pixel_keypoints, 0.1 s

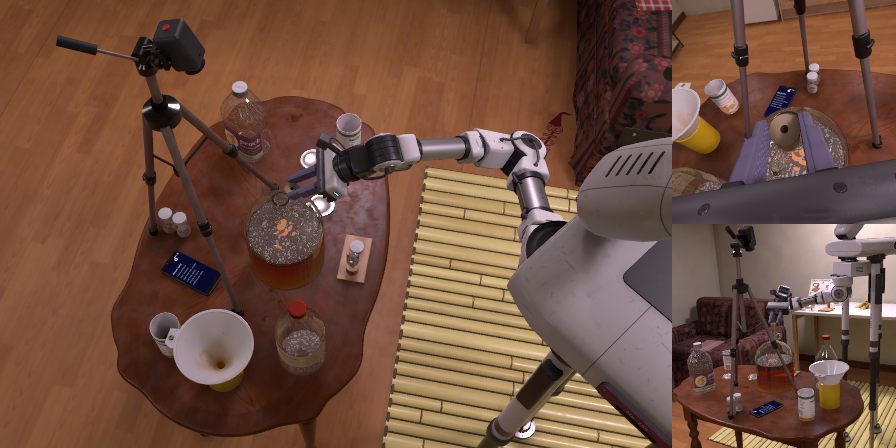R -90 -79 1567, -84 29 46, -3 -87 49, 29. Base. Camera 1639, 0 -51 -86

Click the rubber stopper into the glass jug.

R494421504449454508449442499 B500500500
